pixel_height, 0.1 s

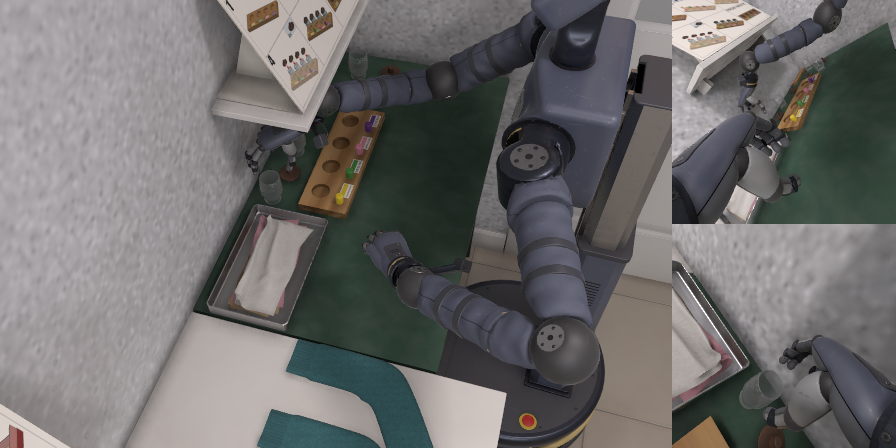R -211 1262 1158, -17 99 -2, -97 -17 -16, 64, tips 15 7 124, 24 86 126, 6 86 125, -10 40 66, -21 39 59. L 54 1216 848, -11 94 33, 29 35 -89, 40, tips 15 -19 124, 21 -74 125, 4 -74 126, -13 -75 122, -28 -77 110. Base. Camera 1372, -4 79 61, 100 5 0

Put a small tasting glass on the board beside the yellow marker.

R267169104499499500499t501500500i500500500m500501500r500500500l500500500 L390259157500500500499t500499500m500500500l500500500
